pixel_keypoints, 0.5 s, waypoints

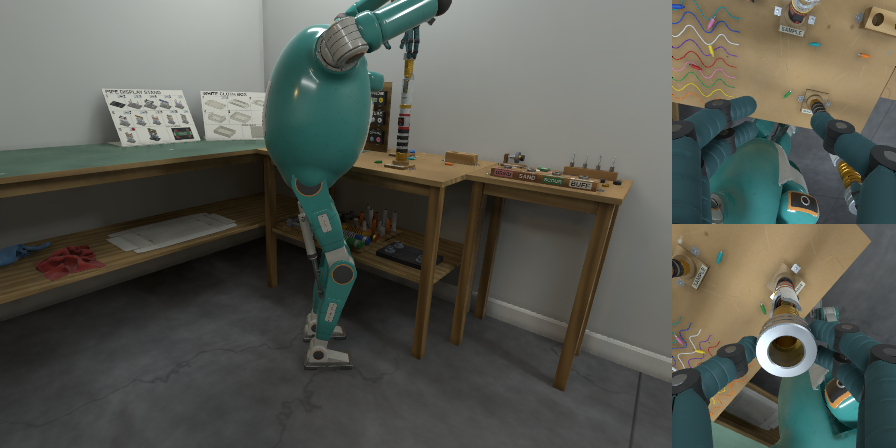R 282 -644 1499, -2 95 32, 2 32 -95, 39, tips 0 -28 145, 12 28 147, -12 29 147. L 251 -761 1678, -3 94 33, 87 19 -46, 43, tips 0 30 146, 12 -30 146, -12 -29 147. Base. Camera 1074, 3 -95 -32

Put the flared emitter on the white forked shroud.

R574215510570267505572266515t500513496i500491498m500489497 L560186500563232501552233498t500500500i500501500m500500500 B500500500
